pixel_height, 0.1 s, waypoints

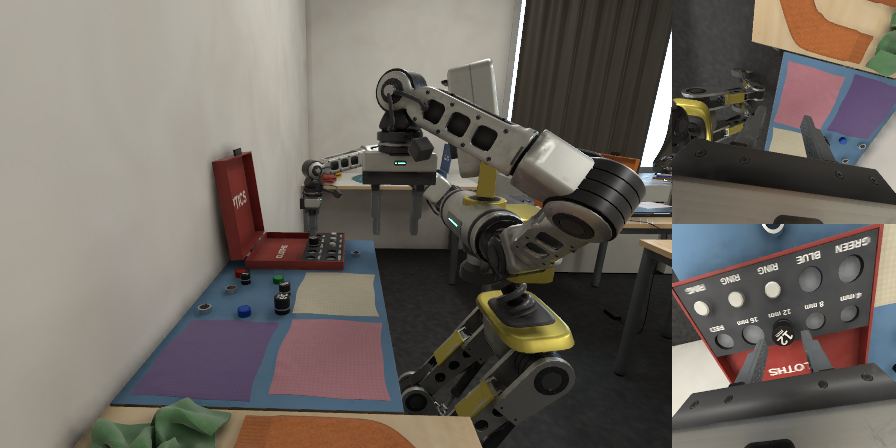R -76 377 1218, 0 100 0, -4 0 -100, 47. L 97 174 581, 0 100 0, -100 0 4, 50. Base. Camera 466, 0 28 96, 100 0 0

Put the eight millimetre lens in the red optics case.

R316227112500499499500 L394225292500499500500 B500500500
